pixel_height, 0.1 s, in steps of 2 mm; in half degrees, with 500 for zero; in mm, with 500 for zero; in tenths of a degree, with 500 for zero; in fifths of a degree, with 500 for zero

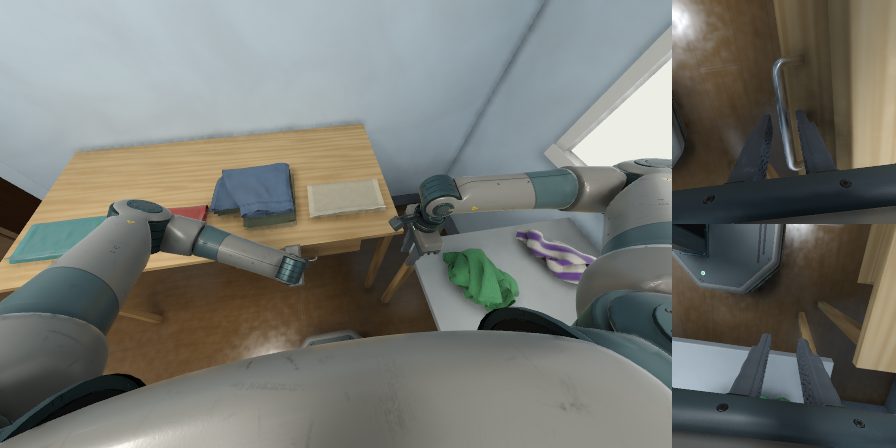R 217 622 283, 1 100 -7, -13 7 99, 34. L -142 804 338, -7 89 45, -14 -45 88, 31. Base. Head -9 57. Camera 1524, 0 84 54, 100 0 0

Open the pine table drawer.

R407255451 L298261354500500500500 B500500500
